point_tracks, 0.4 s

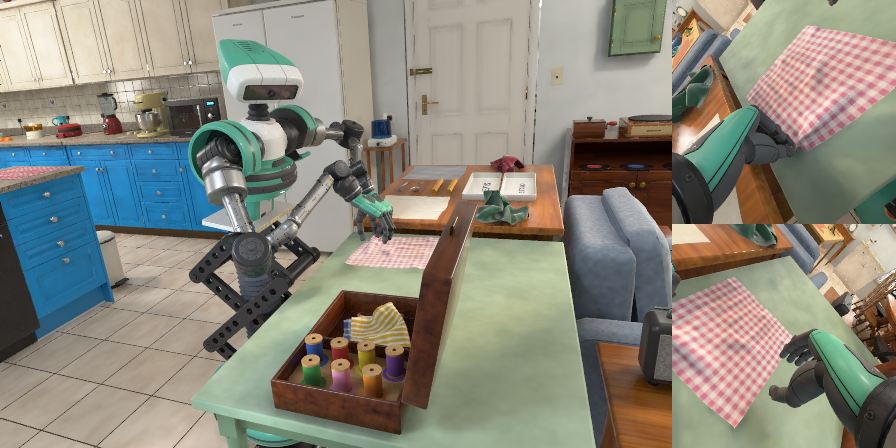R 109 37 1352, 2 94 33, 99 2 -13, 48, tips 15 16 125, 21 78 125, 4 79 125, -13 79 121, -28 81 109. L 140 30 1584, -3 93 37, -84 -23 49, 0, tips 15 -40 126, 22 -52 126, 4 -46 125, -13 -47 122, -28 -49 109. Base. Camera 564, -9 -94 -32
0: (373.0, 195.8, 1.312)
1: (361.2, 235.5, 1.357)
2: (384.7, 236.1, 1.348)
3: (0.015, 0.016, 0.125)
4: (0.021, 0.078, 0.125)
5: (0.004, 0.079, 0.125)
6: (-0.013, 0.079, 0.121)
7: (-0.028, 0.081, 0.109)
10: (378.9, 198.2, 1.539)
11: (373.9, 231.2, 1.589)
12: (379.1, 232.5, 1.579)
13: (0.015, -0.040, 0.126)
14: (0.022, -0.052, 0.126)
15: (0.004, -0.046, 0.125)
16: (-0.013, -0.047, 0.122)
17: (-0.028, -0.049, 0.109)
base: (0.000, 0.000, 0.000)

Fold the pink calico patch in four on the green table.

0: (373.0, 195.8, 1.312)
1: (361.1, 235.5, 1.357)
2: (384.7, 236.1, 1.348)
3: (0.015, 0.016, 0.124)
7: (-0.028, 0.080, 0.109)
10: (377.4, 198.1, 1.543)
11: (371.4, 230.7, 1.593)
12: (376.6, 232.3, 1.584)
13: (0.016, -0.058, 0.120)
14: (0.020, -0.043, 0.122)
15: (0.005, -0.044, 0.124)
17: (-0.028, -0.050, 0.109)
